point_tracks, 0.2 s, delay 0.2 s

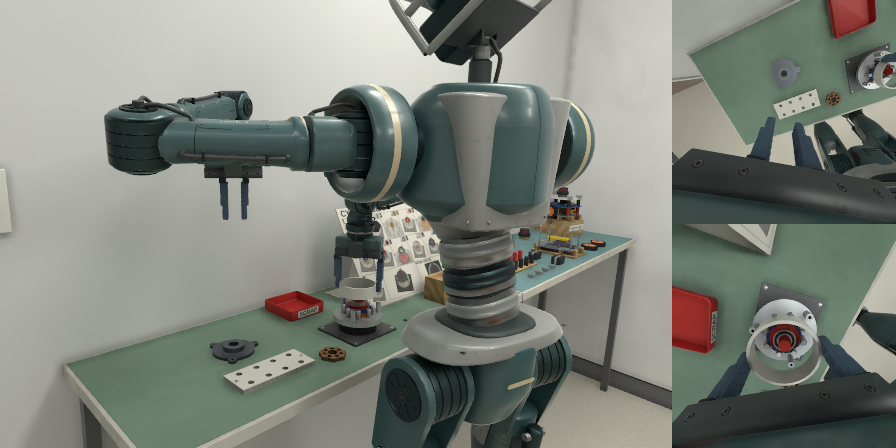R 55 148 1199, -2 98 18, 96 7 -27, 91. L -204 -22 981, -2 98 20, 99 -1 17, 25. Base. Camera 503, 2 -98 -20
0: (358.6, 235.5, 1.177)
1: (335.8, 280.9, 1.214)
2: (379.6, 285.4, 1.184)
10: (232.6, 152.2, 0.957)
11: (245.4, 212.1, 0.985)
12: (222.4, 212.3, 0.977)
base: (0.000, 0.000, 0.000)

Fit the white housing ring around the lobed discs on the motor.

0: (358.8, 240.8, 1.179)
1: (338.0, 286.1, 1.215)
2: (377.7, 290.3, 1.188)
10: (232.7, 152.2, 0.957)
11: (245.5, 212.0, 0.985)
12: (222.5, 212.3, 0.977)
